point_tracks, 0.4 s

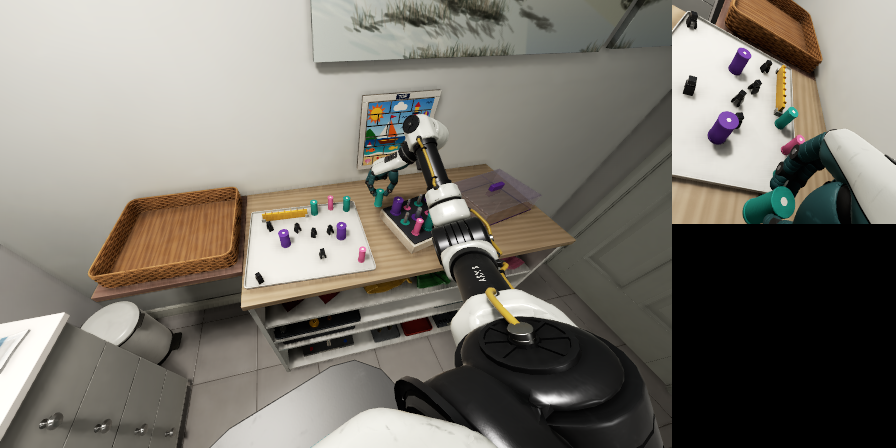R 144 -105 771, 0 68 73, -98 -14 13, 20, tips 15 29 124, 24 64 125, 6 64 125, -10 40 58, -21 40 52. Base. Head -29 46. Camera 640, 0 -69 -73
0: (385.1, 158.4, 0.684)
1: (385.5, 191.7, 0.769)
2: (373.2, 190.1, 0.774)
3: (0.015, 0.029, 0.124)
4: (0.024, 0.064, 0.125)
5: (0.006, 0.064, 0.125)
6: (-0.010, 0.040, 0.058)
7: (-0.021, 0.040, 0.052)
base: (0.000, 0.000, 0.000)
head: (-0.499, 0.800)

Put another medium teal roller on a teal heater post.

0: (420.1, 159.4, 0.651)
1: (414.1, 193.8, 0.737)
2: (405.8, 193.0, 0.740)
3: (0.016, 0.042, 0.120)
4: (0.023, 0.059, 0.123)
5: (0.006, 0.057, 0.122)
6: (-0.010, 0.041, 0.057)
